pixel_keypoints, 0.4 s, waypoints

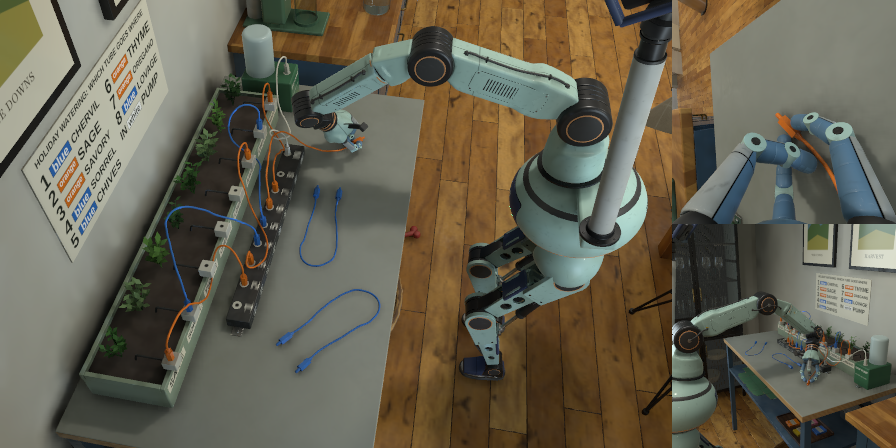R 58 -247 1792, 52 16 84, -59 78 21, 25, tips 0 26 109, 15 9 147, -15 9 147. Base. Camera 2072, 1 -64 -77

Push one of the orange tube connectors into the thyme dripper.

R497354502523364503516380502t500500499i500499500m500499500 B500501500
